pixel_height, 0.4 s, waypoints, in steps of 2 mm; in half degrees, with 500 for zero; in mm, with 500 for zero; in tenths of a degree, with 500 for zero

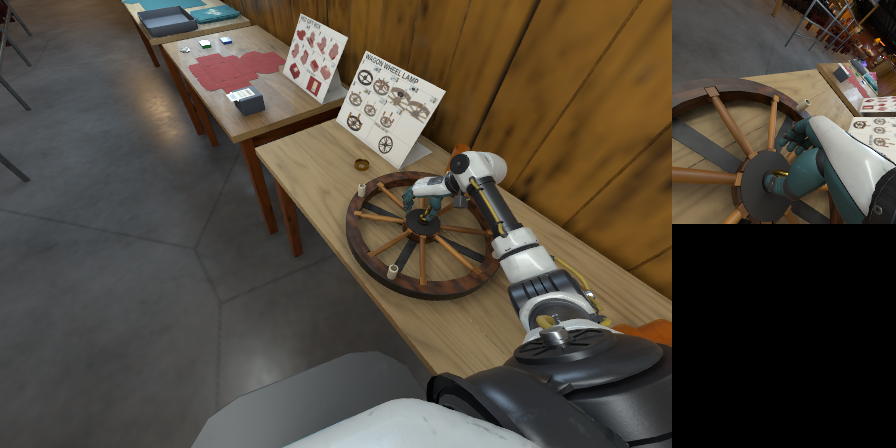R 243 609 526, 0 100 0, -86 0 51, 47, tips 18 15 125, 22 77 125, 4 77 125, -13 78 122, -27 80 109. Base. Camera 1503, 0 78 62, 100 0 0

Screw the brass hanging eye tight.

R425214445500500500498t497502500i500501500r500500500l500500500 B500500500
